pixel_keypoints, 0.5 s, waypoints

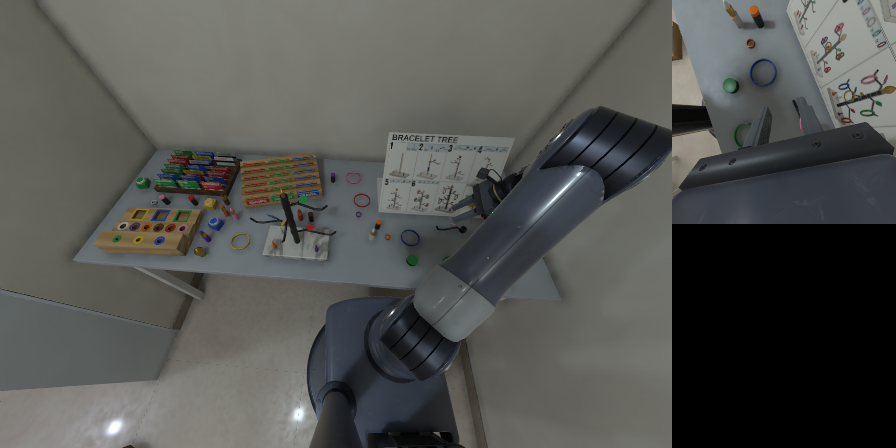R 402 -37 746, -52 37 77, 20 -82 53, 39. Base. Camera 742, 0 -54 -84

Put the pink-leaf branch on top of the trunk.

R678468561640500549637479547 B500500500
